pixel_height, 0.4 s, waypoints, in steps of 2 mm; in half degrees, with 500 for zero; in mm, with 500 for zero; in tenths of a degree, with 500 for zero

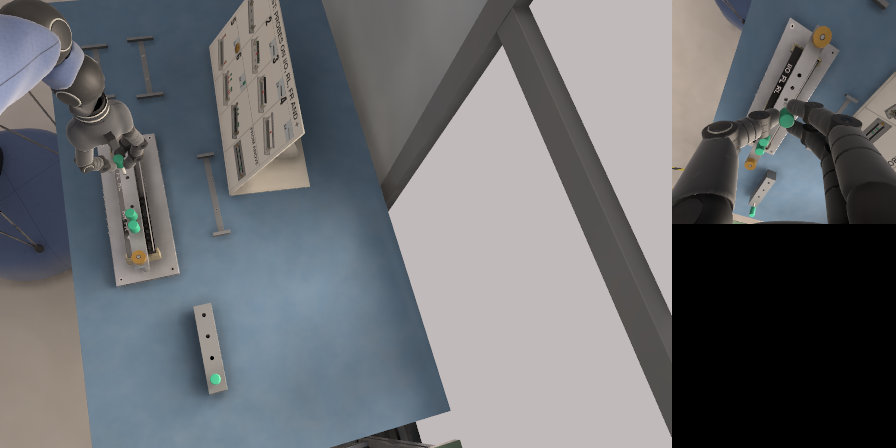R -280 976 476, 0 100 0, 77 0 64, 7, tips 0 -16 176, 15 13 178, -15 14 178. Base. Camera 2002, 15 93 35, 99 -16 0

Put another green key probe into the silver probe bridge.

R118162503500500500493t500510496i500493497m500490496 B500500500
